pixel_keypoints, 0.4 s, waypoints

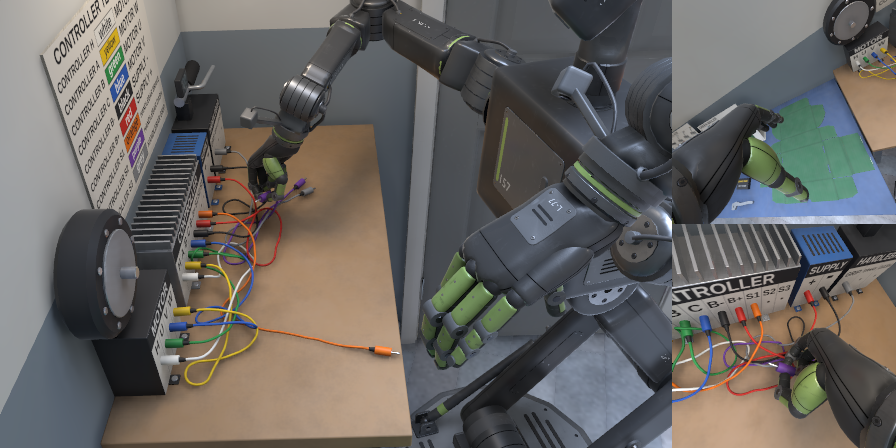R -129 -37 1171, 5 97 22, -66 -14 74, 0, tips 17 36 104, 19 57 108, 7 45 63, -10 43 56, -22 42 51. L 138 83 535, 2 78 63, 96 -18 19, 96, tips 15 12 123, 21 -106 124, 4 -106 125, -13 -107 122, -28 -104 102. Base. Camera 1634, -2 -78 -63

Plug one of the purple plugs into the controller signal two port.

R420372516416467506416464510t503518490i504480486m500499501r500499500l500500500 L679478500t500500500m500500500 B500501500
